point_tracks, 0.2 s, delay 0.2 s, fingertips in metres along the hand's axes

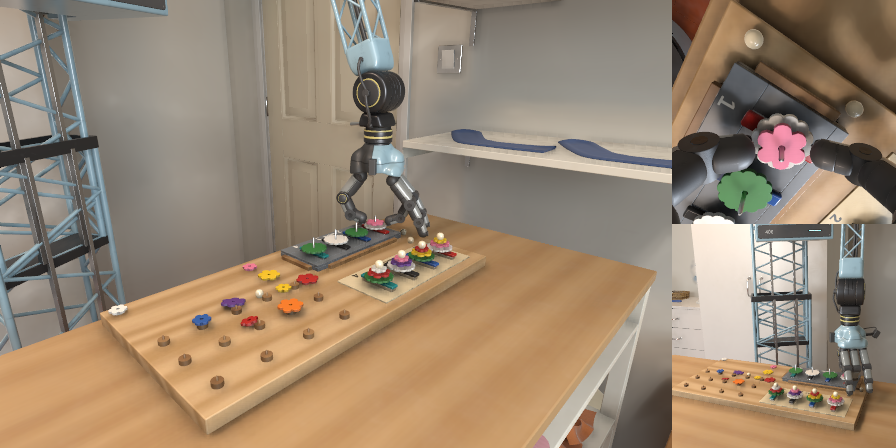R 89 -3 992, 1 95 32, 97 8 -24, 39, tips 0 -33 158, 30 105 171, 0 29 160, -30 105 171. Camera 373, -1 -95 -32
0: (376.3, 168.1, 0.954)
1: (361.9, 220.5, 0.999)
2: (388.4, 222.6, 0.985)
3 thumb: (0.000, -0.033, 0.158)
4 index: (0.030, 0.105, 0.171)
5 middle: (0.000, 0.029, 0.160)
6 ring: (-0.030, 0.105, 0.171)

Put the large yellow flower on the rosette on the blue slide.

0: (376.4, 166.6, 0.952)
1: (361.8, 219.2, 0.998)
2: (388.8, 221.2, 0.983)
3 thumb: (0.000, -0.034, 0.158)
4 index: (0.030, 0.122, 0.159)
5 middle: (0.000, 0.030, 0.160)
6 ring: (-0.030, 0.123, 0.158)
